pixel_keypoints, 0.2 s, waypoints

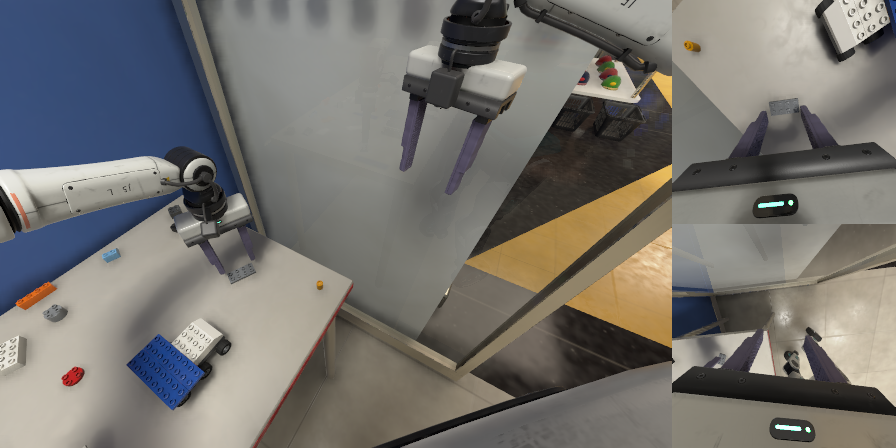R 153 -84 430, 0 68 73, 71 52 -48, 76. L -236 87 616, 1 68 73, -84 40 -36, 61. Base. Head -15 47. Camera 566, 0 -68 -73

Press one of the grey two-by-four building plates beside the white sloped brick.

R616310501 L383502500383565500416542500 B500500500 E501500
